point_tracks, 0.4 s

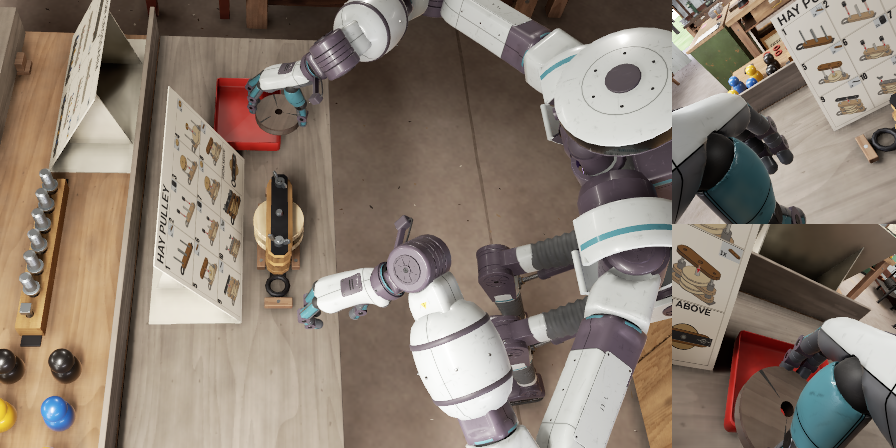R -134 -263 1788, -7 52 85, -93 -34 13, 99, tips 21 -1 154, 34 118 155, 9 119 154. L 0 168 1419, -8 51 86, 99 -8 14, 50, tips 21 -23 153, 33 -93 155, 9 -93 154. Base. Camera 1507, 8 -51 -86
0: (278.3, 76.0, 1.685)
1: (301.4, 119.1, 1.780)
2: (254.5, 102.7, 1.795)
3: (0.021, -0.001, 0.154)
4: (0.034, 0.118, 0.155)
5: (0.009, 0.119, 0.154)
10: (340.5, 284.7, 1.317)
11: (353.3, 311.3, 1.424)
12: (316.2, 315.1, 1.414)
13: (0.021, -0.023, 0.153)
14: (0.033, -0.093, 0.155)
15: (0.009, -0.093, 0.154)
base: (0.000, 0.000, 0.000)

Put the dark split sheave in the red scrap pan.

0: (251.0, 57.2, 1.696)
1: (268.8, 104.0, 1.786)
2: (235.0, 81.4, 1.813)
3: (0.023, 0.040, 0.153)
4: (0.032, 0.097, 0.156)
5: (0.009, 0.097, 0.153)
10: (340.3, 284.7, 1.317)
11: (353.2, 311.2, 1.424)
12: (316.2, 315.0, 1.414)
13: (0.022, -0.023, 0.153)
14: (0.033, -0.094, 0.155)
